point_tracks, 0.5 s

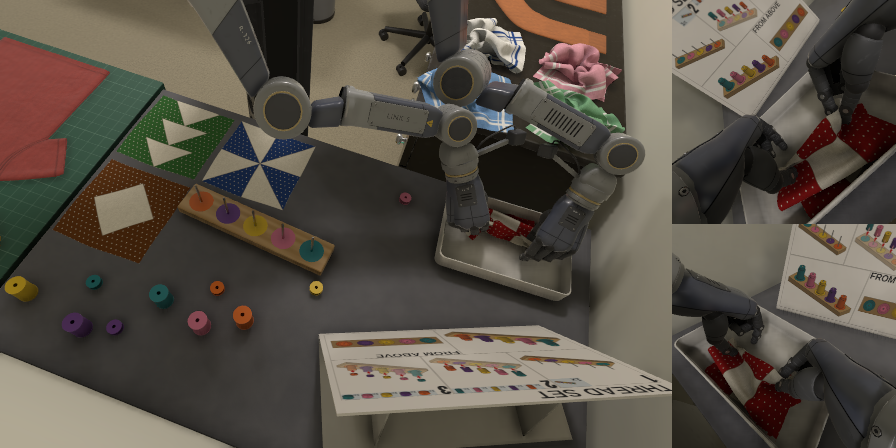R 300 2 850, 38 37 85, 0 92 -40, 0, tips 13 43 125, 20 53 126, 6 45 62, -11 44 55, -22 42 51. L 397 47 843, -13 45 89, 48 -75 45, 16, tips 15 -25 124, 15 -70 125, 6 -43 74, -10 -40 66, -21 -39 60. Base. Camera 740, 9 -49 -87
0: (473.7, 199.9, 0.749)
1: (478.3, 219.3, 0.854)
2: (479.6, 228.1, 0.846)
3: (0.013, 0.043, 0.125)
4: (0.020, 0.053, 0.126)
5: (0.006, 0.045, 0.062)
6: (-0.011, 0.044, 0.055)
7: (-0.022, 0.042, 0.051)
10: (562.6, 219.6, 0.737)
11: (529.0, 239.1, 0.851)
12: (524.2, 252.7, 0.835)
13: (0.015, -0.025, 0.124)
14: (0.015, -0.070, 0.125)
15: (0.006, -0.043, 0.074)
16: (-0.010, -0.040, 0.066)
17: (-0.021, -0.039, 0.060)
base: (0.000, 0.000, 0.000)

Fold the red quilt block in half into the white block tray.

0: (473.8, 199.9, 0.749)
1: (478.3, 219.4, 0.855)
2: (479.7, 228.2, 0.847)
3: (0.016, 0.063, 0.118)
4: (0.019, 0.034, 0.118)
6: (-0.010, 0.043, 0.056)
10: (561.8, 218.5, 0.740)
11: (527.8, 239.9, 0.853)
12: (524.4, 249.4, 0.841)
13: (0.015, -0.033, 0.124)
14: (0.016, -0.062, 0.126)
17: (-0.021, -0.039, 0.059)
